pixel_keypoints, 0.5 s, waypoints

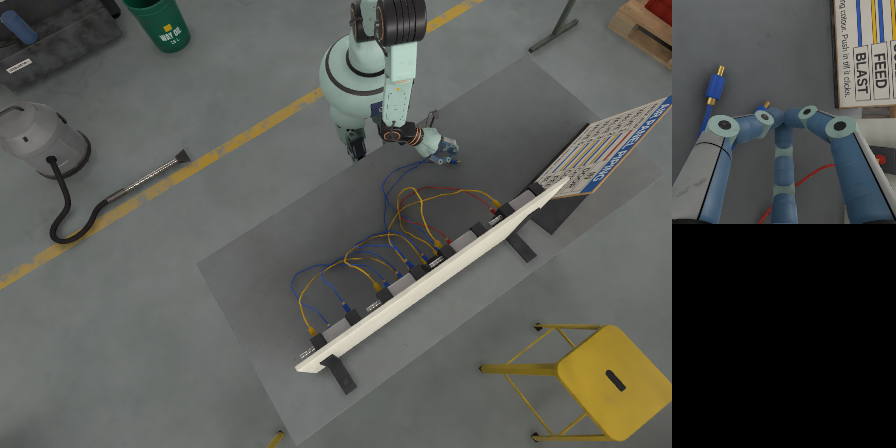R 385 -236 1316, 86 24 46, 19 68 -71, 1, tips 0 -9 145, 7 4 145, -8 4 145. Base. Camera 2083, -8 -36 -93

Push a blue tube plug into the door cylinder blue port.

R582383517606393523611403512t500487501i512506501m488506502 B500500500
